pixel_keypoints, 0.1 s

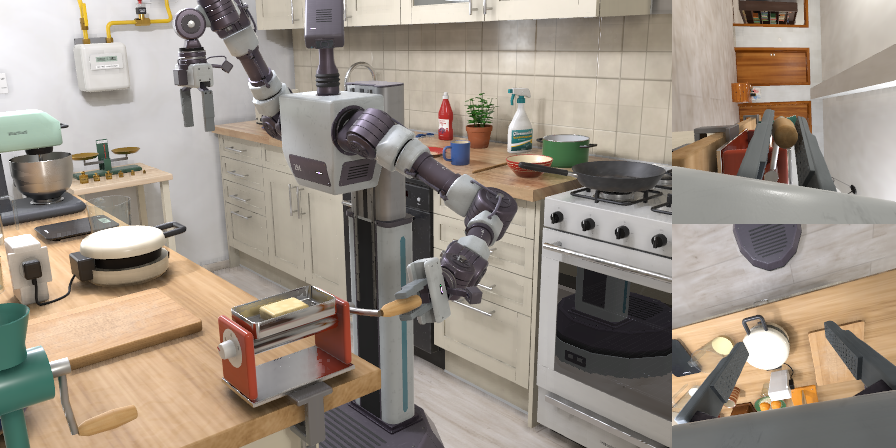R -325 -237 1652, 4 96 28, 58 20 -79, 104. L 111 139 1162, -50 16 -85, -21 -98 -6, 26. Camera 582, -4 -96 -27

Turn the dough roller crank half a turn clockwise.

R358272501352346501374353501 L591587500558588503565619497
